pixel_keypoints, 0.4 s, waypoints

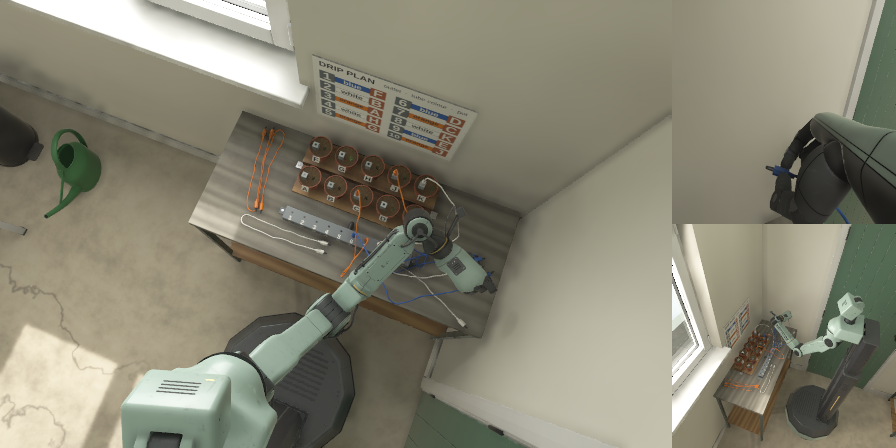R 405 149 1300, 61 31 73, 36 72 -60, 0, tips 22 41 128, 25 67 130, 8 54 76, -13 51 68. Base. Camera 1519, 0 -24 -97

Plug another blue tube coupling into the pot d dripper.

R623539441647550437651554439t501508496i501492496m500500500r500499500 B500500500
